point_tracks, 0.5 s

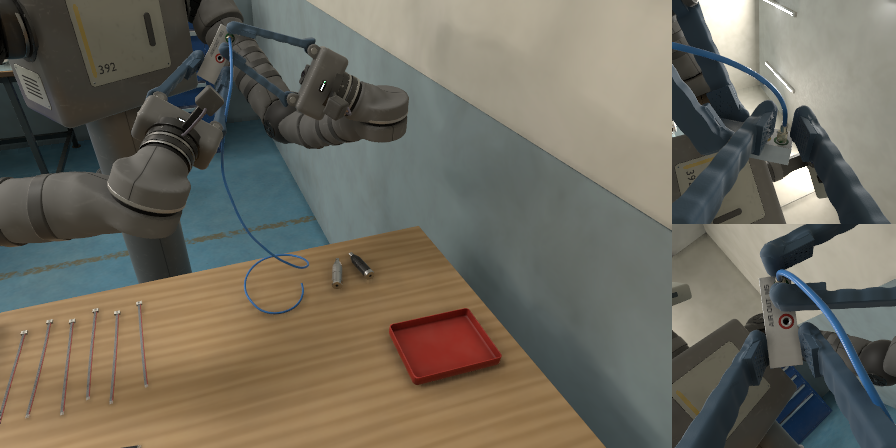R -186 -224 660, 11 -78 62, 84 41 37, 27. L -147 -259 635, -88 -33 -34, 44 -85 -31, 14. Camera 1397, 1 -81 -59
0: (182.2, 122.9, 0.586)
1: (193.2, 61.9, 0.651)
2: (223.2, 78.9, 0.669)
10: (307.8, 77.0, 0.676)
11: (235.8, 27.8, 0.630)
12: (227.0, 51.1, 0.640)

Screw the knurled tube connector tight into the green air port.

0: (151.2, 97.2, 0.566)
1: (191.3, 52.2, 0.645)
2: (201.2, 64.0, 0.654)
10: (315.7, 38.2, 0.655)
11: (230.5, 25.0, 0.627)
12: (232.6, 51.0, 0.642)
